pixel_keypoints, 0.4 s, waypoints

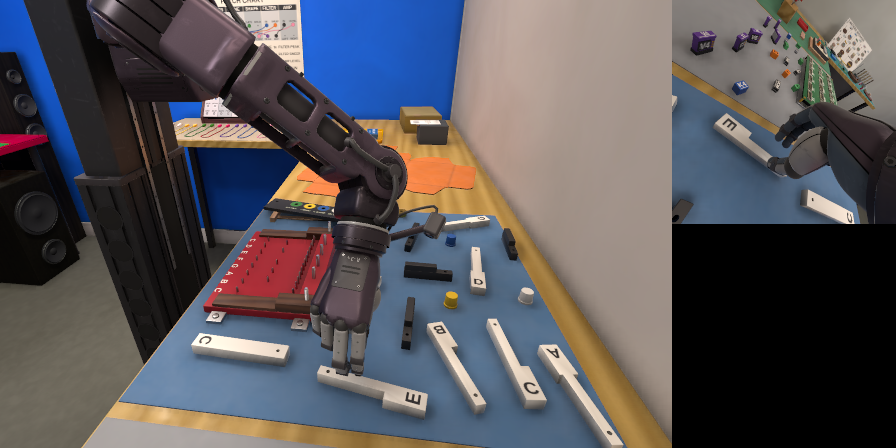R 23 147 408, 1 89 46, -33 44 -84, 21, tips 13 22 105, 20 56 105, 5 56 105, -8 34 56, -18 33 50. Base. Camera 374, -2 -89 -46

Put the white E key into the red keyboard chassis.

R519601543524701541514747535t500500500i500500500m500499500r500500500l500500500 B500500500
